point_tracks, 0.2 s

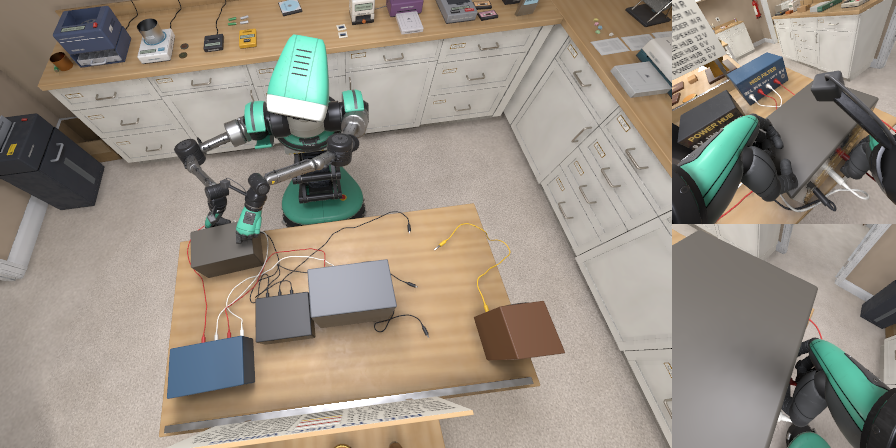R -436 39 1200, 37 57 73, -93 29 24, 1, tips 15 36 105, 21 57 109, 6 46 62, -11 43 56, -22 42 51. L -334 31 1086, -29 35 89, 17 -90 41, 8, tips 19 -30 104, 18 -64 105, 6 -43 72, -10 -40 64, -21 -39 58. Base. Camera 1110, -5 -42 -90
0: (205.2, 215.2, 1.112)
1: (228.0, 232.2, 1.198)
2: (223.7, 233.6, 1.203)
3: (0.015, 0.036, 0.105)
4: (0.021, 0.057, 0.109)
5: (0.006, 0.046, 0.062)
6: (-0.011, 0.043, 0.056)
7: (-0.022, 0.042, 0.051)
10: (243.1, 219.7, 0.979)
11: (243.7, 228.0, 1.091)
12: (241.4, 235.2, 1.080)
13: (0.019, -0.030, 0.104)
14: (0.018, -0.064, 0.105)
15: (0.006, -0.043, 0.072)
16: (-0.010, -0.040, 0.064)
17: (-0.021, -0.039, 0.058)
base: (0.000, 0.000, 0.000)

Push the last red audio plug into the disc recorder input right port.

0: (205.3, 215.5, 1.114)
1: (228.4, 232.0, 1.199)
2: (223.8, 233.7, 1.205)
3: (0.015, 0.034, 0.105)
4: (0.020, 0.058, 0.109)
6: (-0.011, 0.044, 0.056)
10: (242.7, 218.9, 0.968)
11: (243.7, 226.2, 1.083)
12: (240.7, 235.5, 1.068)
13: (0.017, -0.025, 0.106)
14: (0.017, -0.069, 0.108)
15: (0.006, -0.043, 0.074)
16: (-0.010, -0.040, 0.066)
base: (0.000, 0.000, 0.001)
